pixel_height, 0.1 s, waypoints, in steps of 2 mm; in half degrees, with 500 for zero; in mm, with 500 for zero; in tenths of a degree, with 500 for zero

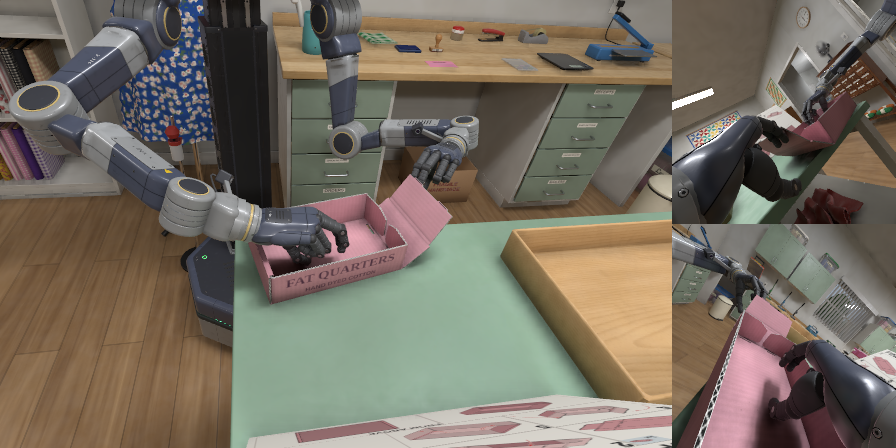R 11 477 495, 50 86 8, 85 -51 12, 51, tips 15 17 124, 24 83 126, 7 83 125, -10 40 66, -22 39 59. L 209 456 674, -40 65 -64, 34 76 56, 57, tips 15 -11 125, 24 -82 125, 7 -83 125, -10 -40 66, -21 -39 60. Base. Camera 1310, 5 64 77, 100 -8 0

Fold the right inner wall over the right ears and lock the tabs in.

R318258407500499500528t501473497i500500500m500499500r500500501l500500499 L417191426500500500501t500500500i500499500m500500500r500500500l499501500 B500500499
